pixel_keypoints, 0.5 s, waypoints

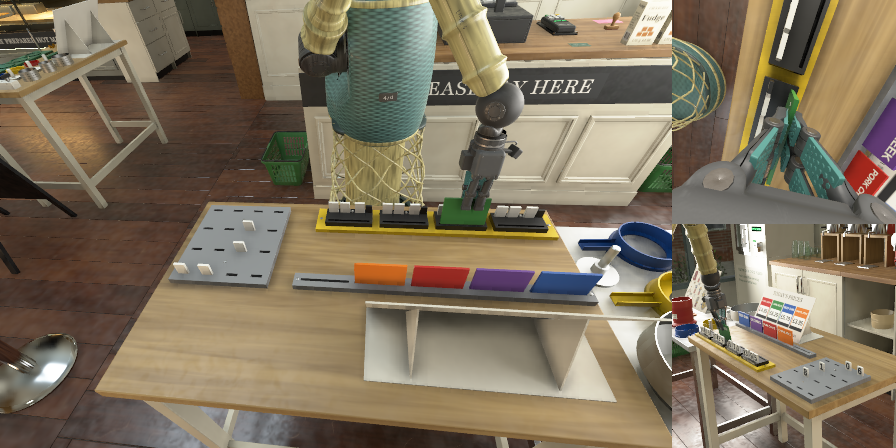R 333 -53 776, 3 80 61, -9 60 -79, 4. Base. Camera 1408, -6 -72 -69

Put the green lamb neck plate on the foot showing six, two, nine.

R647408479633467490634473499 B500500500
